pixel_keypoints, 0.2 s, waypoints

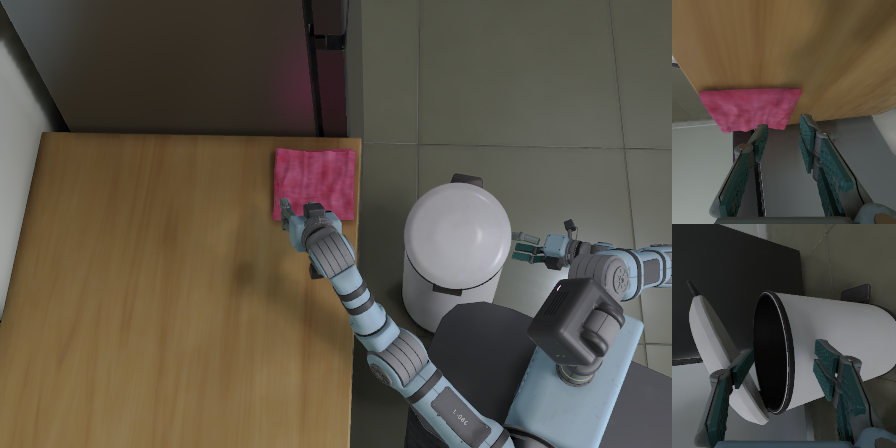R 450 50 2391, -81 -13 58, 45 49 74, 75. L -68 -25 1762, -27 -33 91, -96 11 -24, 40. Camera 2555, -4 -45 -89

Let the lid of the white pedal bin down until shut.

R720543504670517504682549504 L479510500
